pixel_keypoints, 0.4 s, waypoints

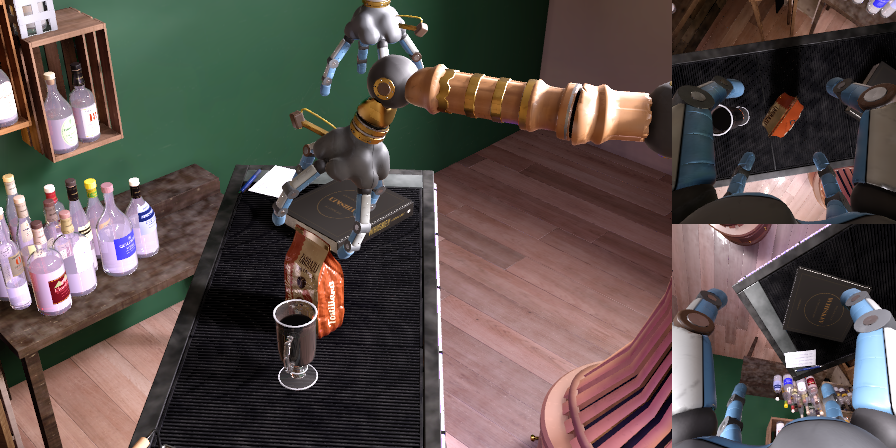R 83 -307 1871, 0 86 52, -97 11 -19, 195, tips 0 -110 179, 109 0 179, 0 109 179, -109 0 179. L -24 -19 1468, -40 71 58, -46 -70 54, 155, tips 0 89 179, 86 0 180, 0 -86 180, -86 0 180. Camera 1023, -1 -84 -54

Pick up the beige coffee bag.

R539212500583285500489297500 L511413504459435505507547502t500503499i506500499m500494499r494500499
